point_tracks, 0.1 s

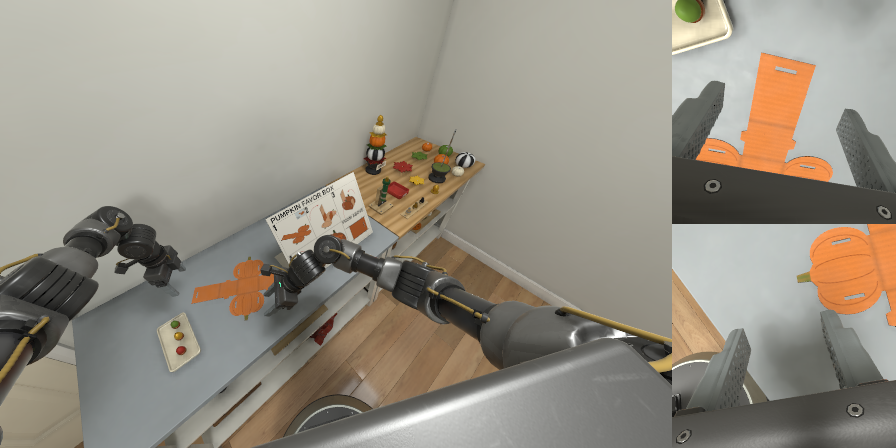R -211 247 698, -65 62 44, -23 -71 67, 54. L -534 190 756, 0 69 73, -22 -71 67, 85. Base. Camera 801, 0 -69 -72
0: (289.1, 282.6, 0.646)
1: (267.8, 313.7, 0.674)
2: (267.1, 291.3, 0.723)
10: (156.2, 259.0, 0.669)
11: (180.7, 266.3, 0.792)
12: (172.8, 293.6, 0.721)
base: (0.000, 0.000, 0.000)

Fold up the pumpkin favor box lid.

0: (290.2, 286.1, 0.660)
1: (269.3, 316.4, 0.688)
2: (268.6, 294.2, 0.738)
10: (159.9, 262.8, 0.684)
11: (183.4, 269.3, 0.806)
12: (176.0, 296.4, 0.736)
